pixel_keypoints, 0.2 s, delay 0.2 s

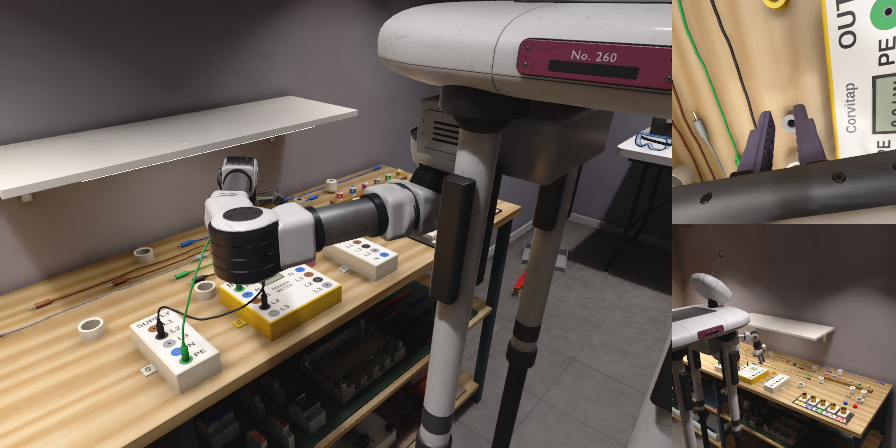R -213 69 1106, -8 78 62, 70 49 -52, 20. Base. Camera 611, 0 -90 -43

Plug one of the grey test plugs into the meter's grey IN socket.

R365505526381534550398554536 B500500500
